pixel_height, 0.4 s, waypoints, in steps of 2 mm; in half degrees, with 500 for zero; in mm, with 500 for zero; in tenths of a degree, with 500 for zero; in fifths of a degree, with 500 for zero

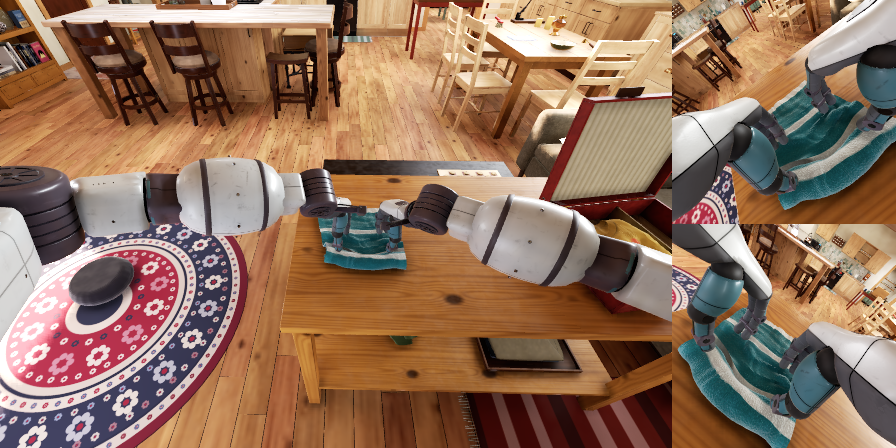R 144 608 553, -6 100 4, -18 -5 98, 50, tips 21 24 153, 30 93 155, 6 94 155. L 15 612 559, 6 99 -11, -20 -9 -98, 52, tips 21 -22 154, 29 -94 155, 6 -94 154. Base. Head 0 45. Camera 1449, 0 71 71, 100 0 0

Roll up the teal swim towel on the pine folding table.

R385241422498497502492t500500500i500497500m500497500 L342240422510503497489t500497500i500505500m500503500 B500500500
